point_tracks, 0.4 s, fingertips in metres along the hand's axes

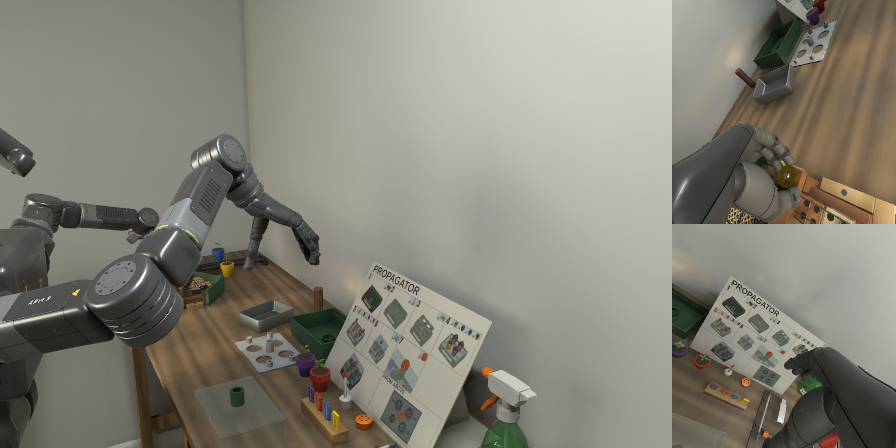R -103 67 1073, 1 97 25, 93 -10 36, 96, tips 15 -12 123, 21 106 124, 4 106 125, -13 107 122, -28 104 102. L -495 191 1810, 0 97 25, -97 -6 24, 24, tips 15 -27 124, 25 -66 125, 6 -66 125, -10 -42 56, -22 -41 51. Base. Camera 713, -1 -97 -25
0: (276.8, 195.5, 1.043)
1: (248.3, 263.0, 1.052)
2: (308.7, 255.4, 1.094)
3 thumb: (0.015, -0.012, 0.123)
4 index: (0.021, 0.106, 0.124)
5 middle: (0.004, 0.106, 0.125)
6 ring: (-0.013, 0.107, 0.122)
7 little: (-0.028, 0.104, 0.102)
10: (173.6, 247.2, 1.781)
11: (170.0, 283.5, 1.815)
12: (182.7, 284.6, 1.805)
13 thumb: (0.015, -0.027, 0.124)
14 index: (0.025, -0.066, 0.125)
15 middle: (0.006, -0.066, 0.125)
16 ring: (-0.010, -0.042, 0.056)
17 little: (-0.022, -0.041, 0.051)
base: (0.000, 0.000, 0.000)

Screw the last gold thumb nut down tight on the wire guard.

0: (276.4, 195.4, 1.042)
1: (247.8, 263.0, 1.052)
2: (308.3, 255.3, 1.093)
10: (173.0, 247.3, 1.780)
11: (166.7, 285.4, 1.800)
12: (185.1, 282.9, 1.820)
13 thumb: (0.015, -0.021, 0.124)
14 index: (0.024, -0.072, 0.125)
15 middle: (0.006, -0.072, 0.125)
16 ring: (-0.010, -0.041, 0.062)
17 little: (-0.021, -0.040, 0.056)
base: (0.000, 0.000, -0.001)
